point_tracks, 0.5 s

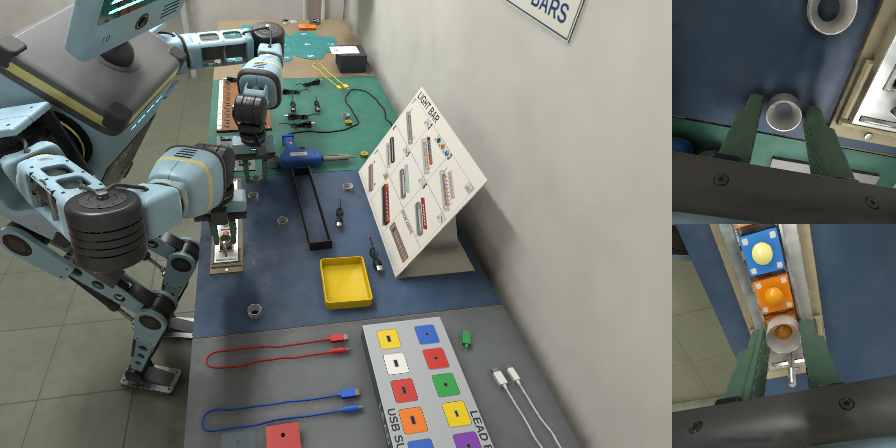R -255 32 1043, -5 75 66, 99 -7 15, 27. L -225 -132 1278, -5 75 66, -98 7 -16, 36. Base. Camera 770, 4 -75 -66
0: (217.7, 195.7, 0.964)
1: (213.5, 237.8, 1.040)
2: (234.6, 236.2, 1.047)
10: (252.3, 139.1, 1.199)
11: (245.1, 176.8, 1.274)
12: (265.4, 175.7, 1.282)
base: (0.000, 0.000, 0.000)

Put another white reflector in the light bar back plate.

0: (217.2, 191.5, 0.954)
1: (210.5, 234.5, 1.029)
2: (236.7, 232.5, 1.038)
10: (252.0, 136.2, 1.193)
11: (247.2, 174.1, 1.269)
12: (262.8, 173.2, 1.276)
